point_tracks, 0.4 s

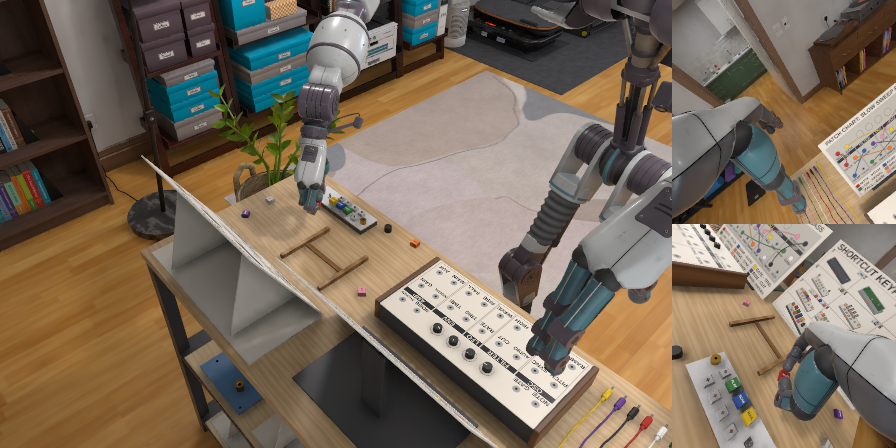R -51 -43 1378, 2 75 66, -30 63 -71, 4, tips 24 40 133, 27 73 136, 9 56 78. L 266 96 574, 1 75 66, 86 -35 38, 119, tips 22 14 152, 30 -130 154, 6 -130 154. Base. Camera 936, -1 -75 -66
0: (312.1, 165.6, 1.299)
1: (315.7, 202.5, 1.386)
2: (312.6, 208.4, 1.369)
3: (0.024, 0.040, 0.133)
4: (0.027, 0.073, 0.136)
5: (0.009, 0.056, 0.078)
10: (634.3, 229.9, 0.495)
11: (638.2, 290.1, 0.601)
12: (545.9, 345.7, 0.548)
13: (0.022, 0.014, 0.152)
14: (0.030, -0.130, 0.154)
15: (0.006, -0.130, 0.154)
base: (0.000, 0.000, 0.000)

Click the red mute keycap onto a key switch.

0: (331.9, 165.4, 1.299)
1: (335.4, 203.3, 1.383)
2: (330.3, 207.3, 1.372)
3: (0.025, 0.047, 0.131)
4: (0.028, 0.066, 0.132)
10: (634.9, 228.7, 0.495)
11: (638.7, 289.2, 0.601)
12: (546.6, 344.7, 0.548)
